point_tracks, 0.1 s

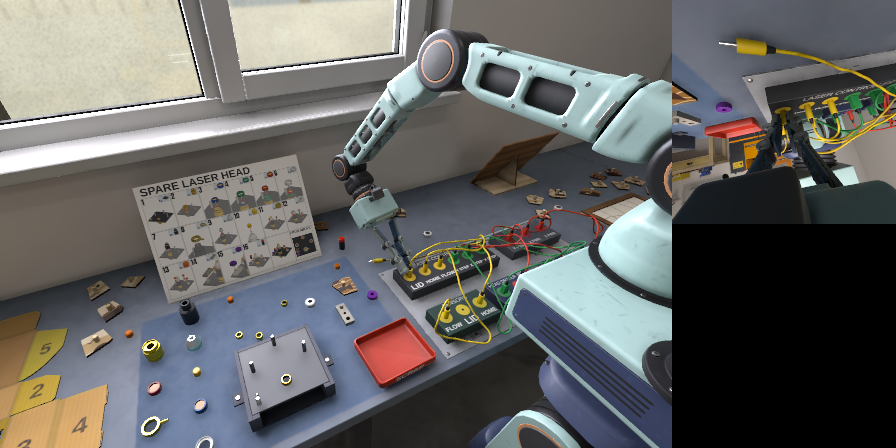R 163 95 784, 46 86 -19, 83 -35 43, 10. Base. Camera 587, -4 -82 -57
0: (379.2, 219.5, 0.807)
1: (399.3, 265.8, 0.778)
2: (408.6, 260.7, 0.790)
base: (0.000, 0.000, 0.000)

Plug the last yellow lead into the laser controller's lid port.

0: (379.7, 223.3, 0.812)
1: (401.1, 268.7, 0.786)
2: (407.3, 265.3, 0.795)
